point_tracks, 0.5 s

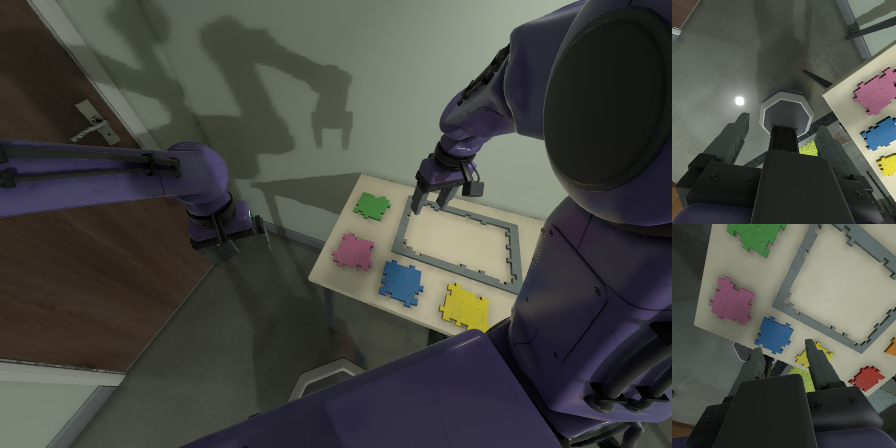R 220 -46 529, 0 61 79, 96 -22 17, 59. L -200 59 474, 0 61 79, 95 -25 19, 94. Base. Camera 639, 0 -61 -79
0: (448.5, 161.5, 0.434)
1: (413.1, 207.0, 0.523)
2: (442.8, 200.3, 0.536)
10: (217.0, 214.5, 0.379)
11: (267.8, 243.6, 0.485)
12: (212.3, 258.3, 0.463)
base: (0.000, 0.000, 0.000)

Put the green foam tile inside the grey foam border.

0: (427.8, 165.0, 0.523)
1: (404.7, 197.4, 0.625)
2: (422.5, 203.2, 0.612)
10: (217.0, 214.3, 0.380)
11: (267.7, 243.4, 0.486)
12: (212.3, 258.1, 0.464)
